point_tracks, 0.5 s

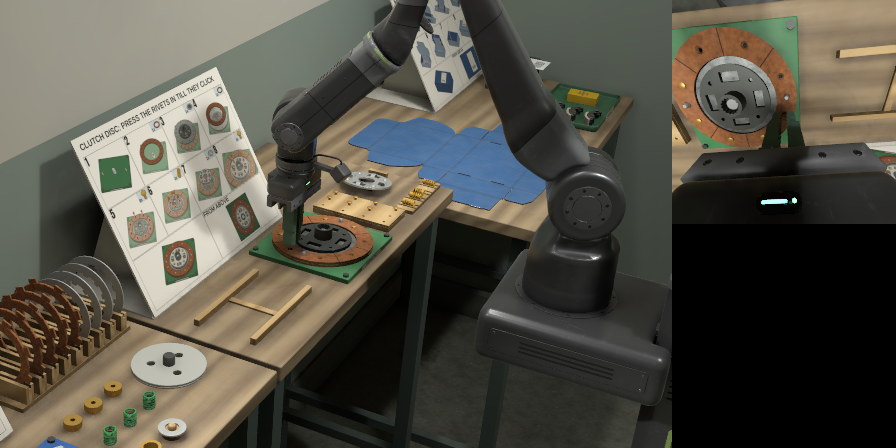R -76 21 1928, -7 89 45, -43 38 -82, 8. Base. Camera 939, 7 -89 -45
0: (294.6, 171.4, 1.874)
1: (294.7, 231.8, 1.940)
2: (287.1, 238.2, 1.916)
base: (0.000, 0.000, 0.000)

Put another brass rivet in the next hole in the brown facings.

0: (294.1, 178.5, 1.880)
1: (295.8, 236.8, 1.952)
2: (284.1, 246.7, 1.916)
